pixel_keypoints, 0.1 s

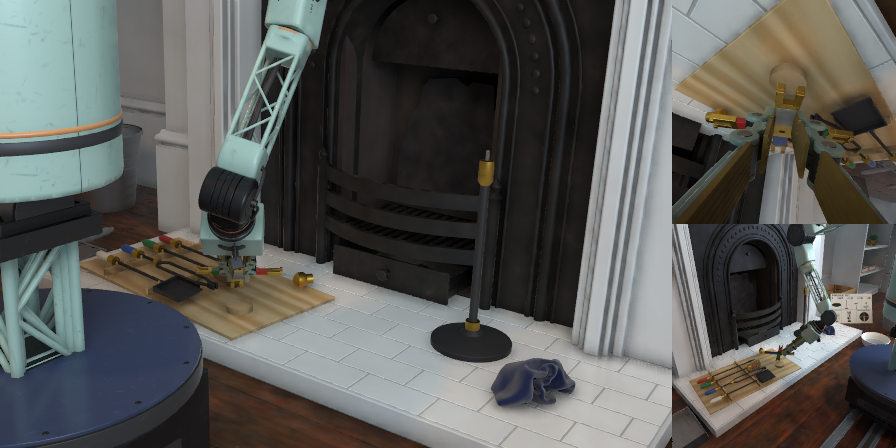R -210 101 1755, -6 45 89, -100 -2 -5, 21. Base. Camera 794, 3 -95 -30

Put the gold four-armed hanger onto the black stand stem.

R407519493416555494406554495 B500500500
